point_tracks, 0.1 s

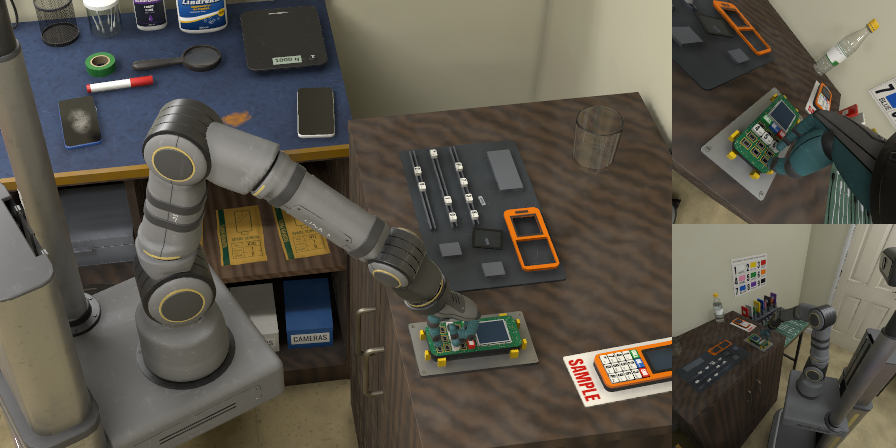R 162 169 1621, -11 72 69, 99 -2 17, 6, tips 13 26 105, 13 52 105, 5 37 62. Base. Camera 1305, -1 -71 -70
0: (462.5, 282.8, 1.538)
1: (438.6, 339.8, 1.618)
2: (456.0, 339.2, 1.623)
3: (0.013, 0.026, 0.105)
4: (0.013, 0.052, 0.105)
5: (0.005, 0.037, 0.062)
base: (0.000, 0.000, 0.000)

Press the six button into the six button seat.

0: (461.8, 284.3, 1.541)
1: (437.5, 341.1, 1.621)
2: (455.0, 340.5, 1.625)
3: (0.013, 0.025, 0.105)
4: (0.012, 0.052, 0.106)
